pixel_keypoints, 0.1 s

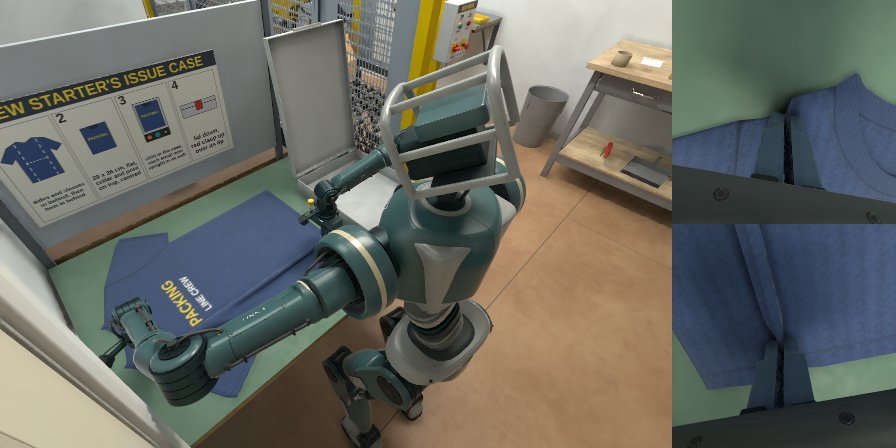R -35 52 1217, -3 71 71, -71 -51 48, 3. L -468 357 895, -12 77 63, -70 -51 49, 4. Base. Camera 907, 2 -71 -70

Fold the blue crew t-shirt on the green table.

R488481498490520500488518496 L305666497315703495317709499 B500500500
